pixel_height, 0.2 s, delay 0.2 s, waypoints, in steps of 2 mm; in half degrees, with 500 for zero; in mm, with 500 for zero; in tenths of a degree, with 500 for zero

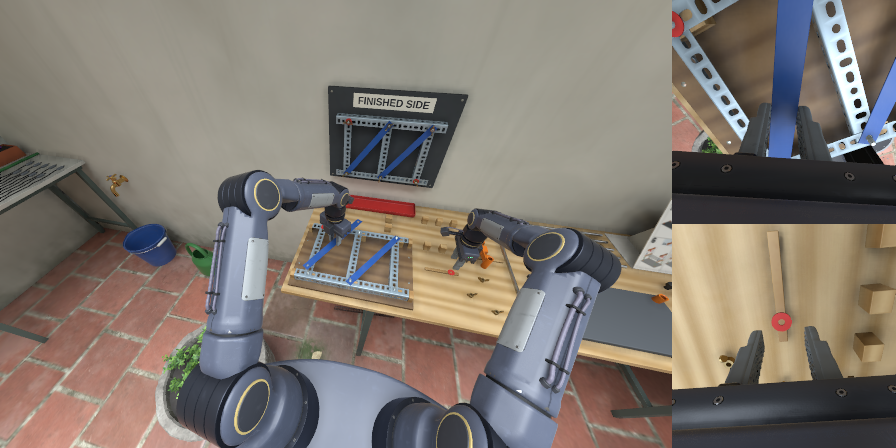R 451 716 473, 0 100 0, 21 0 98, 38. L -4 670 542, 0 100 0, 74 0 -67, 24. Base. Camera 1594, 0 73 68, 100 0 0

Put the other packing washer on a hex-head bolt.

R455261439500500500500 L335243448500507499476 B500500500
